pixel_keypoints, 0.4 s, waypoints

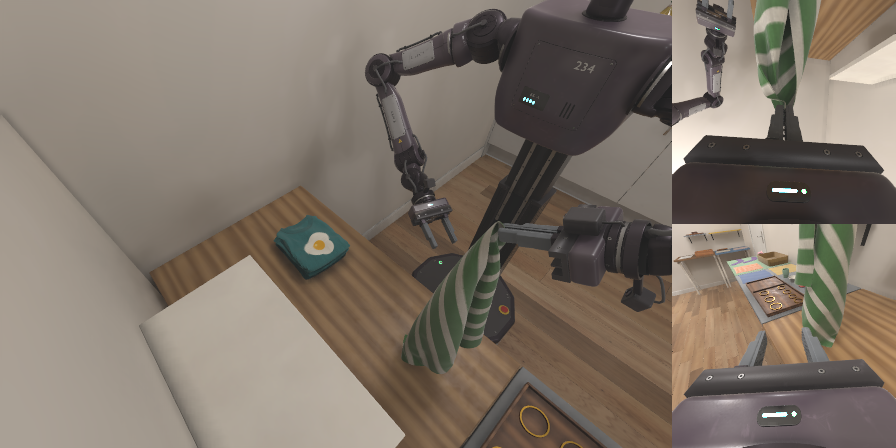R 300 48 895, 29 87 -40, -96 24 -17, 50. L 263 14 486, -61 -11 79, -69 55 -46, 2. Base. Camera 1725, -3 -66 -75

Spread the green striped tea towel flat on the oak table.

R589470500 L772531503669517503673508499 B500500500
